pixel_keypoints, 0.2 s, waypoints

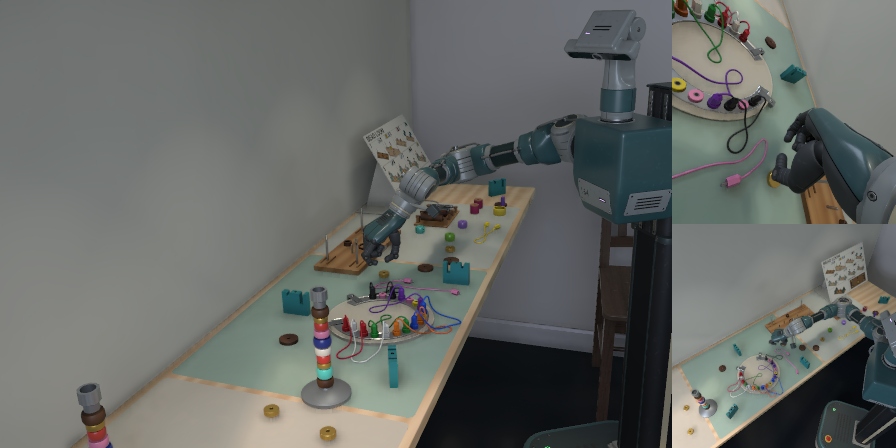R 112 102 1707, -2 90 44, -89 19 -41, 10, tips 18 30 106, 18 65 108, 6 44 74, -10 40 66, -22 39 60. Base. Camera 699, -6 -95 -32

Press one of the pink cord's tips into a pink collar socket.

R548490512553554507542560500t500500500i500500500m500500500r500500499l501500500 B500500500
